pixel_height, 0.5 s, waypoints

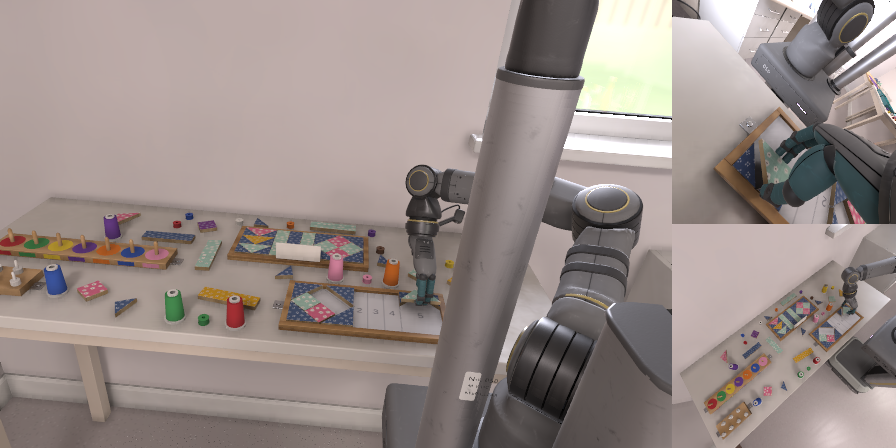R 205 528 754, 1 99 17, -6 17 -98, 37, tips 13 13 105, 21 63 106, 6 63 106. Base. Camera 567, 3 46 89, 100 -7 0

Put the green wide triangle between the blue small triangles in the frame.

R419296027500501500485t500503500i500499500m500499500 B500499500
